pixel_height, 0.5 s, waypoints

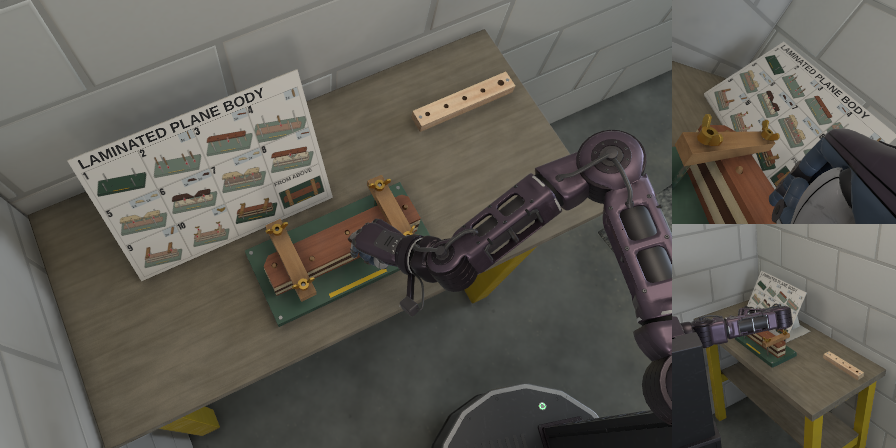R 51 1021 327, -28 95 10, -79 -29 55, 0, tips 18 37 68, 14 44 106, 5 36 63, -9 34 55, -19 33 51. Base. Camera 1177, 1 94 35, 100 -1 0

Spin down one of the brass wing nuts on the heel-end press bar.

R307270144500500500500t501501500i500494498m500500500r500500500l500500500 B500500500
